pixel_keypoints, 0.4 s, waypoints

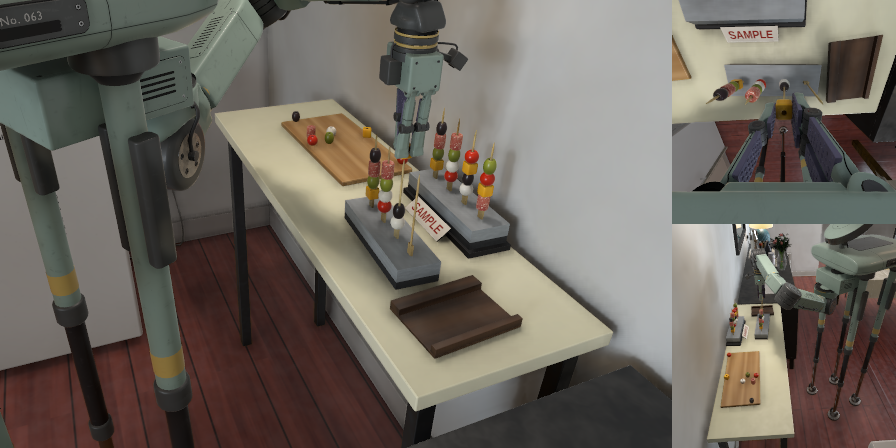R 109 -129 941, -4 85 53, 34 51 -79, 20. Base. Camera 598, 4 -85 -53

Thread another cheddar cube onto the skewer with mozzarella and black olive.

R575279509561381510573399506 B500500500
